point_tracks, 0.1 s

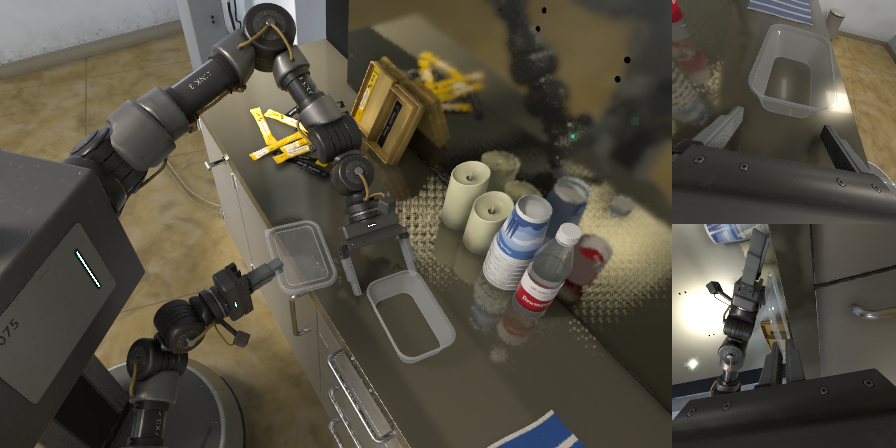R -118 85 981, 78 -47 41, -1 65 76, 6. L 94 106 957, 31 95 -1, -92 29 -26, 108. Camera 821, 0 -64 -77
0: (221.7, 298.7, 0.932)
1: (274.5, 262.1, 0.971)
2: (275.7, 269.9, 0.991)
10: (364.8, 218.6, 0.958)
11: (353.5, 289.1, 0.940)
12: (413.4, 267.7, 0.973)

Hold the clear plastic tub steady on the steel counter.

0: (210.2, 308.5, 0.893)
1: (265.5, 269.8, 0.933)
2: (266.7, 278.0, 0.953)
10: (367.1, 226.8, 0.958)
11: (357.1, 297.6, 0.931)
12: (417.7, 275.8, 0.963)
